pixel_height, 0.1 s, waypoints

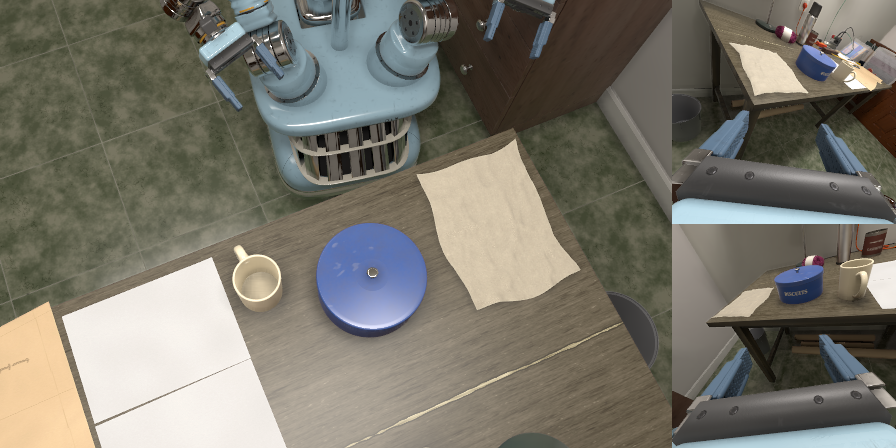R -122 1176 690, 64 32 -70, -75 6 -66, 94. L 388 1177 803, -31 37 -88, -94 -24 23, 94. Camera 1280, 2 94 33, 100 -3 0

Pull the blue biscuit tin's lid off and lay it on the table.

R255075150 L518029149
